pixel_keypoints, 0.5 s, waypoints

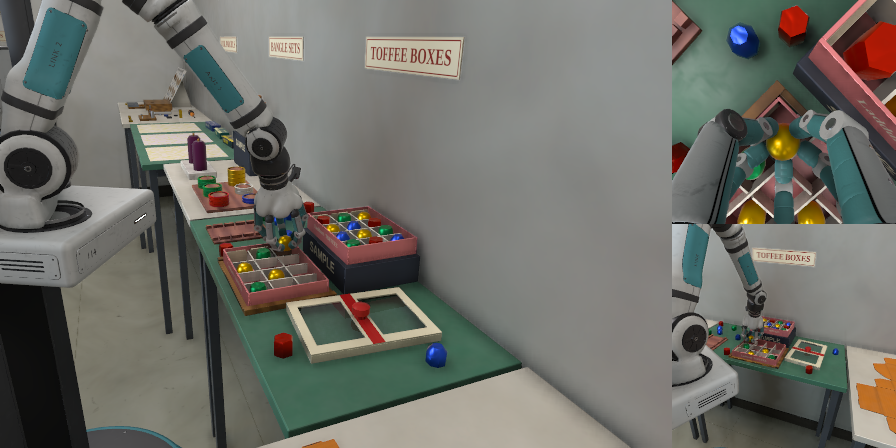R -115 34 1107, 8 80 60, 27 56 -79, 28, tips 0 -22 147, 21 -7 146, 12 17 147, -13 18 146, -21 -7 146. Base. Camera 473, 3 -94 -34

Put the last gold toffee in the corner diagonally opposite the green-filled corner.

R440457505447517499450530510t500507497i492502496m494491495r506492495l510503496 B500500500
